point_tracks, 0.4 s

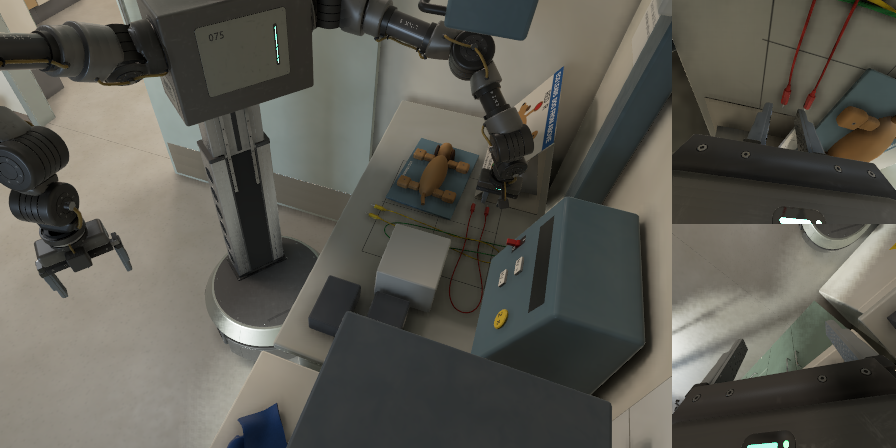R -466 102 898, -1 66 75, 86 -39 35, 110. L 457 -69 1361, 9 45 89, -94 -27 23, 32. Base. Camera 1873, 1 -66 -75
0: (67.9, 236.3, 0.808)
1: (58.7, 290.6, 0.875)
2: (128.3, 262.0, 0.920)
10: (500.1, 177.9, 1.254)
11: (481.9, 197.4, 1.367)
12: (499.9, 201.9, 1.355)
base: (0.000, 0.000, 0.000)

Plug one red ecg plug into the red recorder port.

0: (68.0, 236.4, 0.808)
1: (58.8, 290.7, 0.875)
2: (128.4, 262.1, 0.920)
10: (495.1, 187.6, 1.295)
11: (477.8, 206.0, 1.408)
12: (495.3, 210.3, 1.396)
